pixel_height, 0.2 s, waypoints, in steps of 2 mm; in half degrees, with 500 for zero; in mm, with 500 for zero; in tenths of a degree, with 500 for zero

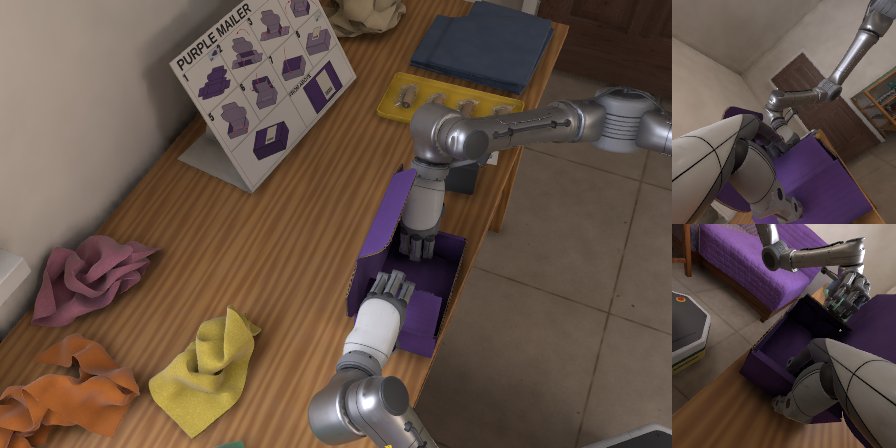R 157 1033 803, 3 99 10, -30 11 -95, 6, tips 17 39 134, 24 60 135, 7 62 134, -11 60 131. L 92 964 617, 24 70 67, -24 72 -66, 70, tips 11 -6 134, 25 -91 136, 6 -93 135, -11 -90 131. Base. Camera 1832, -1 77 64, 100 1 0

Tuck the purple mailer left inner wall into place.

R423246398500500500494t499503499i500501500m500502500r500498499 L395313432501500500493t500496500i500503500m500502500r500502500 B500500500
